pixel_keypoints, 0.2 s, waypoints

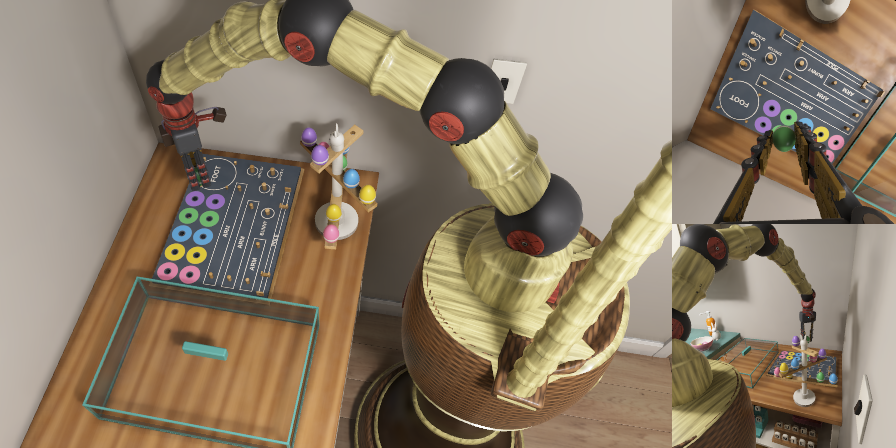R -318 -114 1350, 0 57 82, 37 76 -53, 34. Base. Camera 1236, 1 -56 -83

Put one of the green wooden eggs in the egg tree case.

R339394526349434522353456526 B499500500
